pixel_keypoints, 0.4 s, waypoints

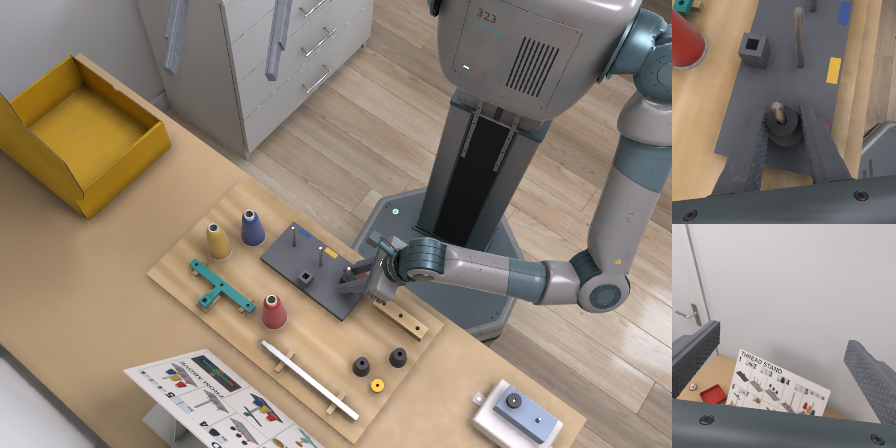R -153 -208 874, -12 98 -18, -98 -9 16, 128. L 24 123 1461, -56 22 80, 32 -83 45, 33. Camera 1403, 2 -46 -89

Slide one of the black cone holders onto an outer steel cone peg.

R398145500438269500332260500 L543569504513570502507595505
